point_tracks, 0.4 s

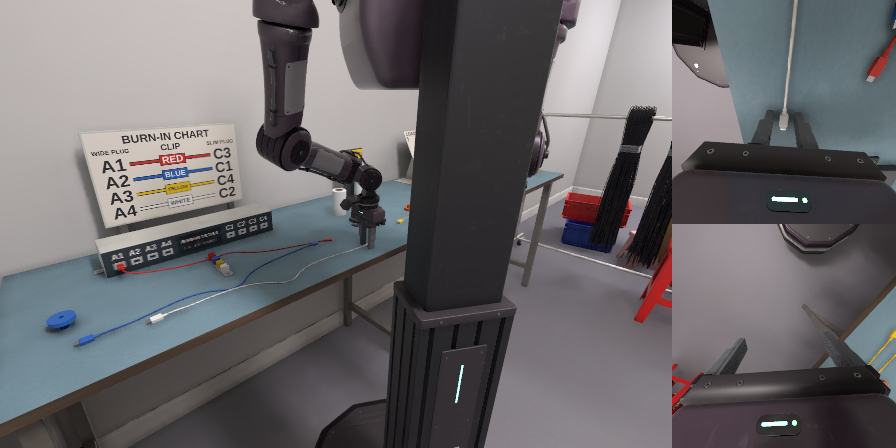R 515 -60 1055, 0 93 37, -97 -8 21, 110. L 97 59 1036, 1 93 37, -55 -30 78, 29. Base. Camera 1230, -1 -93 -37
0: (503.0, 166.8, 1.011)
1: (518.5, 205.5, 1.041)
2: (474.6, 202.7, 1.069)
10: (366.8, 205.5, 0.992)
11: (361.2, 239.1, 1.056)
12: (370.9, 244.6, 1.017)
base: (0.000, 0.000, 0.000)

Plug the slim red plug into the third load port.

0: (503.0, 166.8, 1.011)
1: (518.5, 205.4, 1.041)
2: (474.6, 202.7, 1.069)
10: (362.7, 196.3, 0.986)
11: (357.1, 230.5, 1.050)
12: (366.5, 235.8, 1.011)
